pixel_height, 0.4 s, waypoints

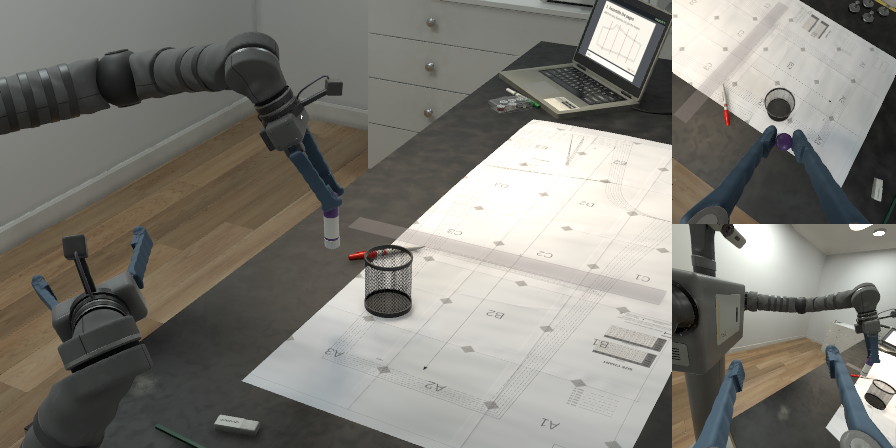R -315 629 1120, -27 9 96, 90 -34 28, 124. L -18 713 1487, 47 88 -4, -8 0 -100, 23. Camera 928, -1 46 89, 100 1 0

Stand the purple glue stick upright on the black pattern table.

R092263299500500500500 L255227165500506501494
